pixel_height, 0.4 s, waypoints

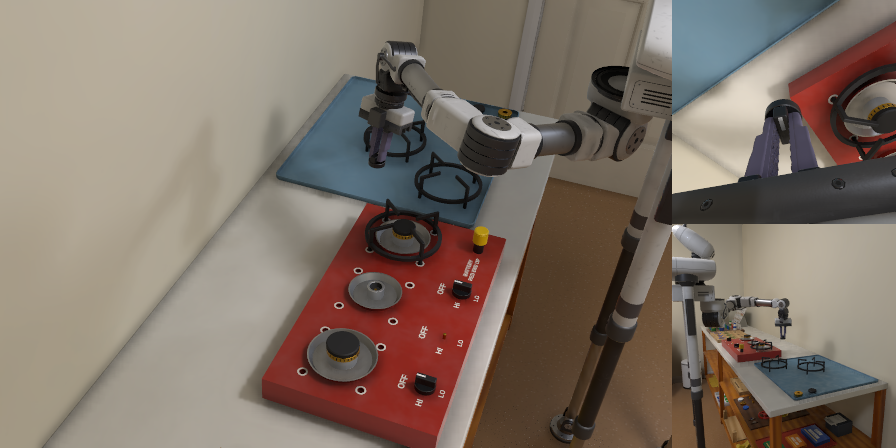R 128 993 1505, -13 98 -14, 76 1 -65, 12. Base. Camera 1164, 2 62 78, 100 -4 0

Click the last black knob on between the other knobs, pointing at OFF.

R391180172499450500488 B500500500
